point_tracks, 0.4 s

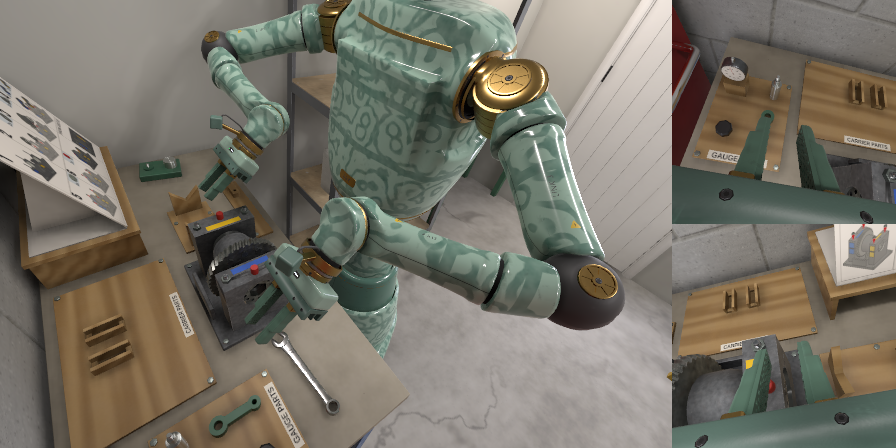R -292 -78 721, -68 73 7, -59 -60 54, 27. L -115 155 478, -66 74 13, -58 -61 55, 27. Base. Camera 1501, 11 -72 -68
0: (242.0, 150.2, 0.713)
1: (210.9, 194.8, 0.708)
2: (203.4, 183.5, 0.734)
10: (310.1, 268.0, 0.462)
11: (252.1, 313.5, 0.490)
12: (265.8, 337.9, 0.465)
base: (0.000, 0.000, 0.000)

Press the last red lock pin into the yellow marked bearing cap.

0: (205.4, 126.5, 0.729)
1: (177.0, 171.2, 0.729)
2: (170.8, 161.1, 0.755)
10: (309.7, 267.4, 0.462)
11: (251.8, 313.0, 0.491)
12: (265.5, 337.3, 0.465)
